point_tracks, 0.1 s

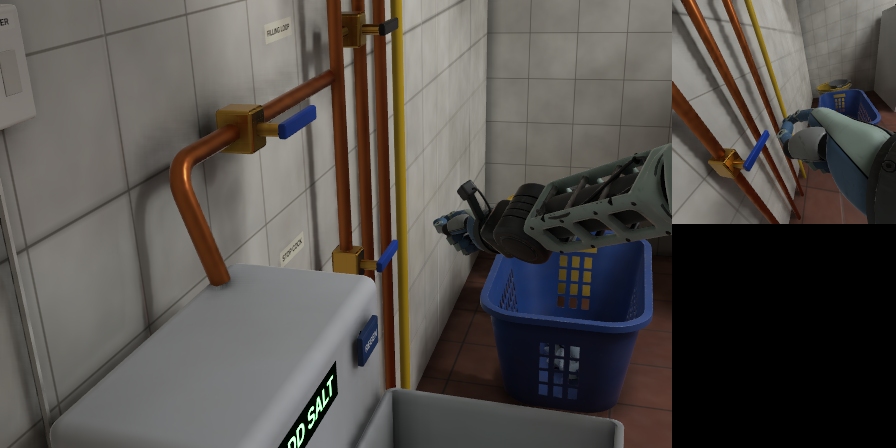R 146 28 1222, -74 42 52, 38 -38 85, 0, tips 28 65 79, 24 92 102, 5 34 54, -9 31 49, -19 32 46. Camera 1142, -5 -93 -36
0: (498.9, 207.4, 1.160)
1: (429.8, 244.3, 1.214)
2: (433.5, 239.0, 1.231)
3: (0.028, 0.065, 0.079)
4: (0.024, 0.092, 0.102)
5: (0.005, 0.034, 0.054)
6: (-0.009, 0.031, 0.049)
7: (-0.019, 0.032, 0.046)

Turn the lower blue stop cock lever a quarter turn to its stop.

0: (512.0, 205.4, 1.147)
1: (441.7, 242.9, 1.201)
2: (445.2, 237.6, 1.218)
5: (0.005, 0.034, 0.055)
6: (-0.009, 0.032, 0.050)
7: (-0.018, 0.032, 0.046)
